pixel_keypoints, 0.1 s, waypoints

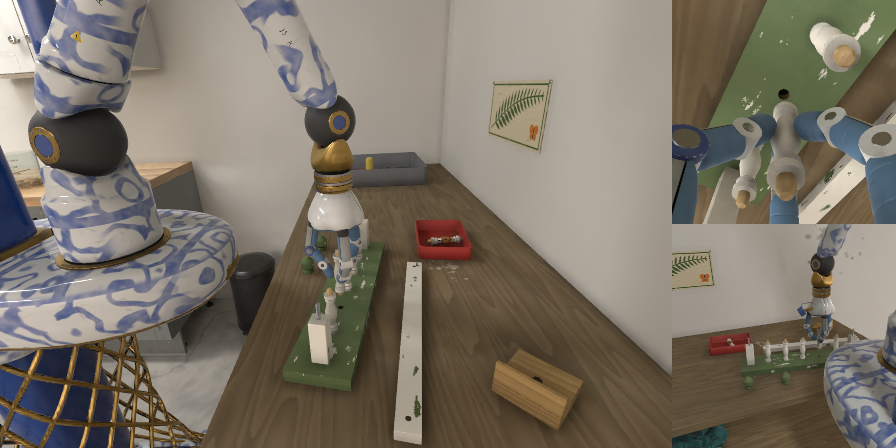R 5 82 582, 5 92 38, 97 4 -24, 13, tips 0 -14 145, 14 8 145, -12 7 146. Base. Camera 391, -6 -92 -38

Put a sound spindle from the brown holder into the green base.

R498481505496576502507577507t500508496i489494494m511493494 B500500500
